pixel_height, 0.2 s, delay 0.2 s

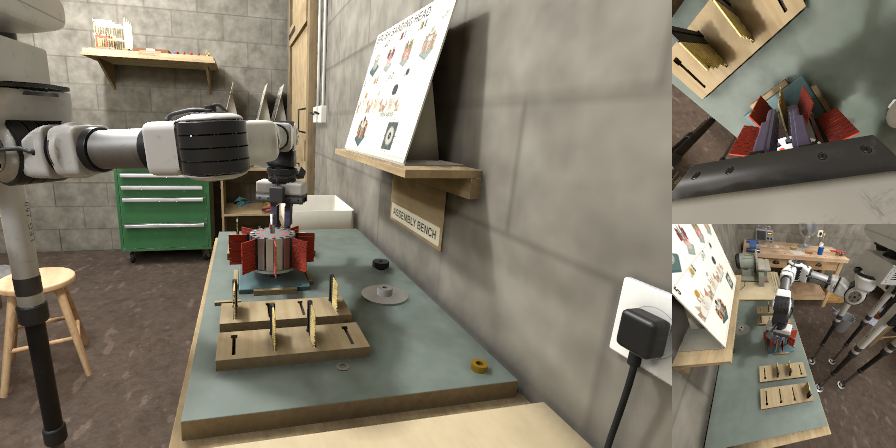R -121 253 933, 0 100 0, 98 0 -17, 17. Base. Camera 377, 1 24 97, 100 -3 0

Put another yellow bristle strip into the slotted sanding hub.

R281225137500500500500 B500500500
